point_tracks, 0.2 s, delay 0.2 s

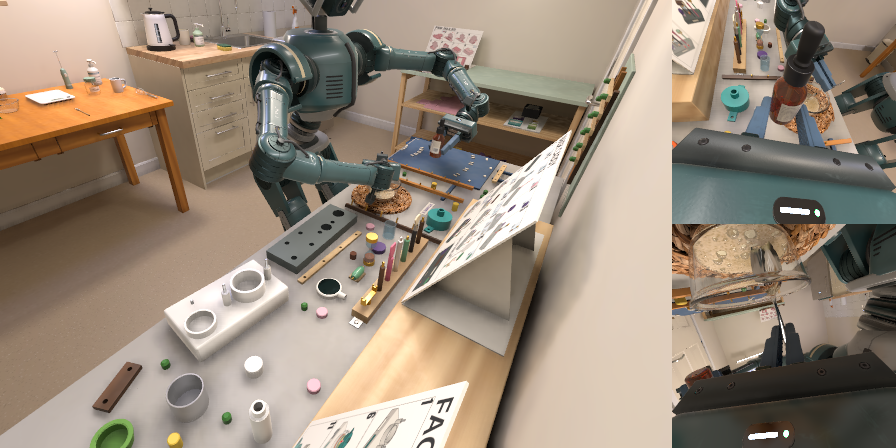R 142 -188 1106, 12 -31 94, -99 -13 9, 7. L 318 -236 1076, -68 70 -20, -65 -46 61, 35. Base. Camera 605, 4 -81 -59
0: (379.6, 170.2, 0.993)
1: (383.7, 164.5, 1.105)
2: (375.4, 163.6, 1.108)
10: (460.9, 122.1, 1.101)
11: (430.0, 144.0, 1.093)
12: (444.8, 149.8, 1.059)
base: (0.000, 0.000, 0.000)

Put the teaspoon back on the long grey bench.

0: (387.8, 172.6, 0.983)
1: (390.2, 166.5, 1.096)
2: (383.7, 165.8, 1.098)
10: (460.9, 122.0, 1.101)
11: (434.6, 145.7, 1.082)
12: (440.0, 147.8, 1.070)
